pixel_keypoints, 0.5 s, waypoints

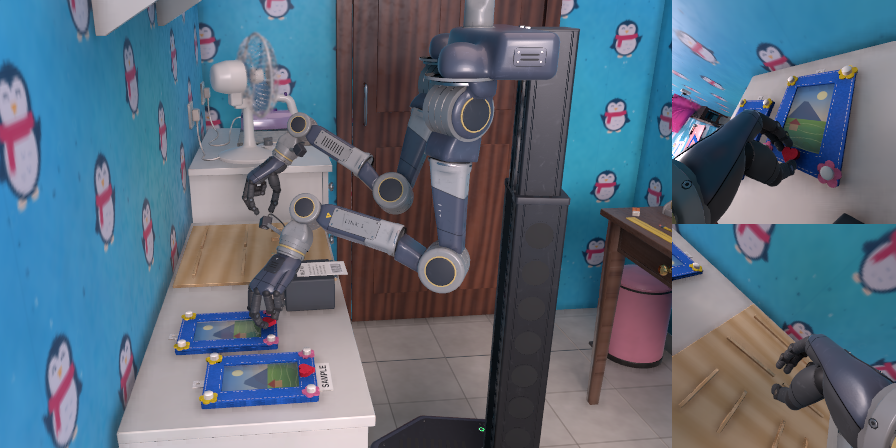R -191 -41 1646, 1 95 32, -97 8 -23, 23, tips 15 28 124, 24 66 126, 6 66 125, -10 40 66, -21 39 60. L -142 196 1296, 0 94 33, 64 -26 73, 19, tips 15 -28 124, 24 -61 125, 6 -63 125, -10 -43 56, -22 -42 51. Base. Camera 640, 0 -94 -33

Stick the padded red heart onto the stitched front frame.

R425409499436473500417476499t500500500i500500500m500499500r500500500l500500499 L429563502439636503424648499t500504500i500496500m500496500r500500500l500500500 B500499500
